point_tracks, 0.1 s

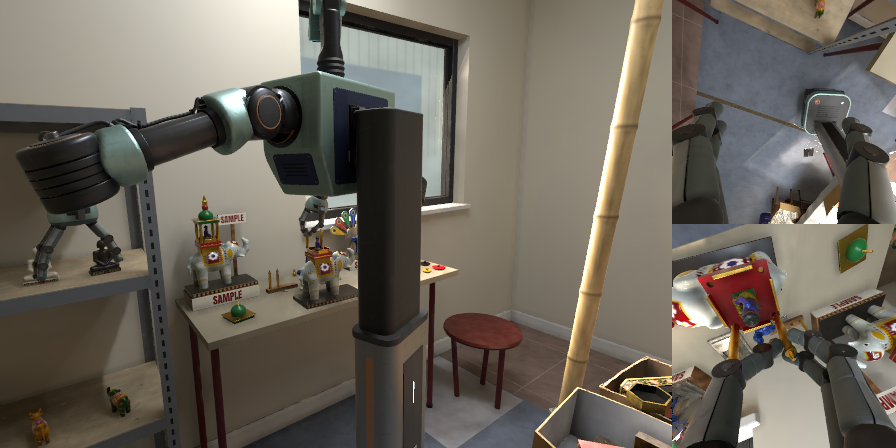R -108 30 1445, -31 90 29, -89 -18 -41, 0, tips 0 -9 146, 12 12 147, -12 5 144. L -553 86 804, 2 98 18, 59 -16 79, 126, tips 0 75 145, 12 -74 147, -12 -74 147. Base. Camera 550, -2 -98 -17
0: (316.5, 202.5, 1.409)
1: (309.7, 231.2, 1.449)
2: (304.9, 230.3, 1.440)
3: (0.000, -0.009, 0.146)
4: (0.012, 0.012, 0.147)
5: (-0.012, 0.005, 0.144)
10: (72.0, 208.0, 0.783)
11: (115.8, 255.2, 0.862)
12: (39.0, 271.5, 0.747)
13: (0.000, 0.075, 0.145)
14: (0.012, -0.074, 0.147)
15: (-0.012, -0.074, 0.147)
base: (0.000, 0.000, 0.000)

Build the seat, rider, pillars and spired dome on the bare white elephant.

0: (316.7, 202.5, 1.409)
1: (309.8, 231.3, 1.449)
2: (305.1, 230.4, 1.440)
3: (0.000, -0.006, 0.144)
4: (0.012, 0.005, 0.146)
5: (-0.012, 0.004, 0.144)
10: (71.9, 208.0, 0.782)
11: (115.7, 255.2, 0.862)
12: (38.9, 271.6, 0.746)
